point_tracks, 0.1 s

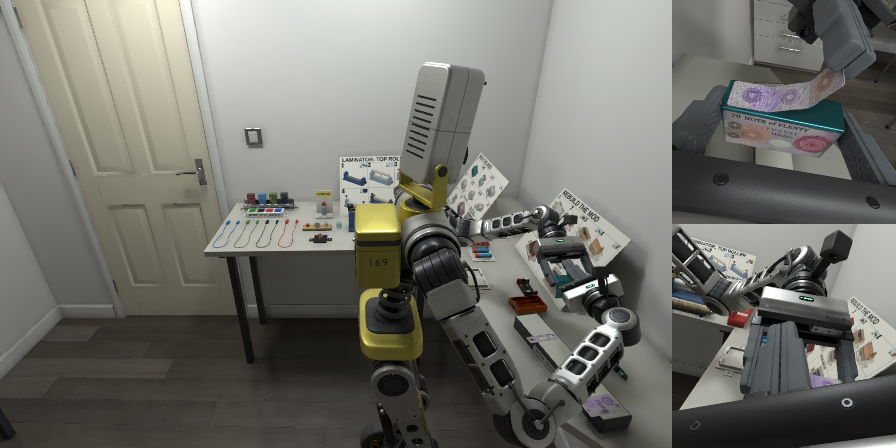R 575 103 972, 0 -50 87, 86 -44 -26, 0. L 608 143 1010, 2 78 -62, -99 10 10, 90. Base. Camera 868, -4 -89 -45
0: (595.2, 296.6, 0.868)
1: (563.4, 266.1, 0.975)
2: (571.6, 262.8, 0.970)
10: (554.5, 240.8, 1.084)
11: (549.2, 280.5, 1.015)
12: (593.9, 276.9, 1.005)
base: (0.000, 0.000, 0.000)

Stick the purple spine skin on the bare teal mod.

0: (595.0, 298.9, 0.872)
1: (563.9, 268.2, 0.978)
2: (572.3, 265.9, 0.974)
10: (554.4, 240.8, 1.085)
11: (557.3, 279.8, 1.013)
12: (585.7, 277.5, 1.006)
